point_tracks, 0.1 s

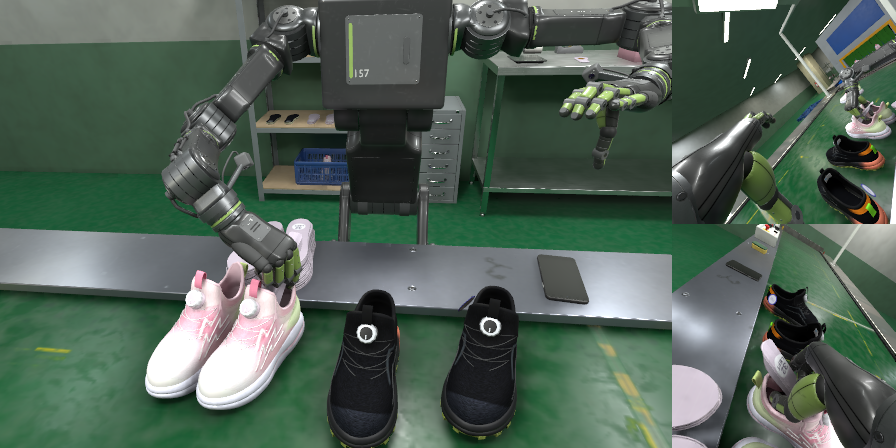R -91 95 745, 10 79 60, 91 18 -38, 9, tips 18 29 123, 16 61 125, 7 45 63, -10 43 56, -22 42 50. L 360 -111 659, -48 88 2, 64 33 69, 96, tips 15 36 106, 21 -130 107, 4 -130 108, -13 -131 104, -31 -124 84. Camera 513, -3 -89 -46
0: (266.3, 223.2, 0.673)
1: (272.7, 278.4, 0.751)
2: (287.6, 282.4, 0.740)
3: (0.018, 0.029, 0.123)
4: (0.016, 0.061, 0.125)
5: (0.007, 0.045, 0.063)
6: (-0.010, 0.043, 0.056)
7: (-0.022, 0.042, 0.050)
10: (620.3, 75.0, 0.656)
11: (590.0, 164.0, 0.699)
12: (569.3, 128.7, 0.619)
13: (0.015, 0.036, 0.106)
14: (0.021, -0.130, 0.107)
15: (0.004, -0.130, 0.108)
16: (-0.013, -0.131, 0.104)
17: (-0.031, -0.124, 0.084)

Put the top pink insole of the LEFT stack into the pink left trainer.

0: (266.7, 222.7, 0.674)
1: (273.6, 278.1, 0.751)
2: (287.3, 281.7, 0.741)
3: (0.017, 0.028, 0.122)
4: (0.016, 0.064, 0.124)
5: (0.007, 0.045, 0.065)
6: (-0.010, 0.042, 0.058)
7: (-0.021, 0.041, 0.051)
10: (620.3, 75.0, 0.657)
11: (590.1, 164.0, 0.699)
12: (569.3, 128.7, 0.619)
17: (-0.031, -0.126, 0.084)
